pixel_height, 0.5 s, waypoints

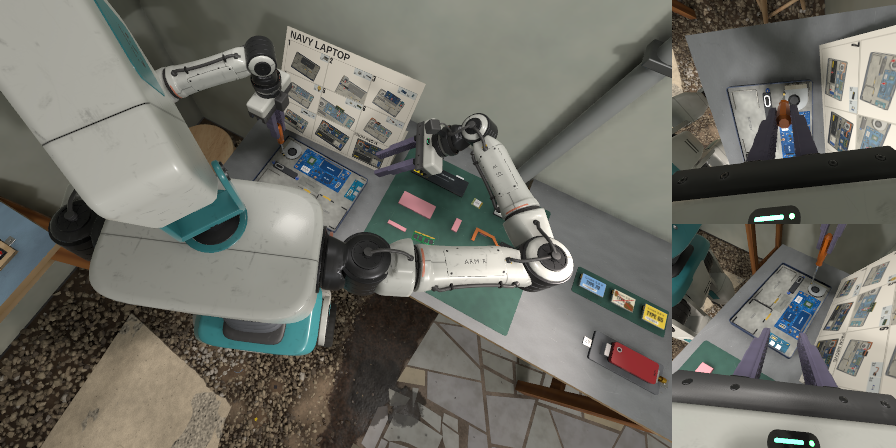R 143 765 435, -70 71 8, 12 0 99, 44. L -144 792 556, 0 100 0, 47 0 88, 20. Base. Camera 940, 3 95 32, 100 -3 0

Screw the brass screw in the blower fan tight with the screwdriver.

R380163176500501500500 L277131140500501500490 B500500500
